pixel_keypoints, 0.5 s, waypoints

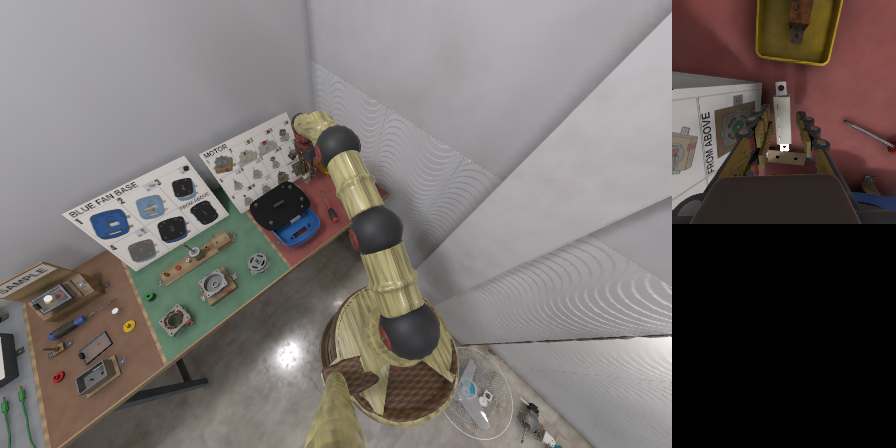R -137 -259 1128, -1 49 87, 77 56 -31, 36. Camera 1704, 0 -49 -87

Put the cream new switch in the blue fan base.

R469395500471420495473423505
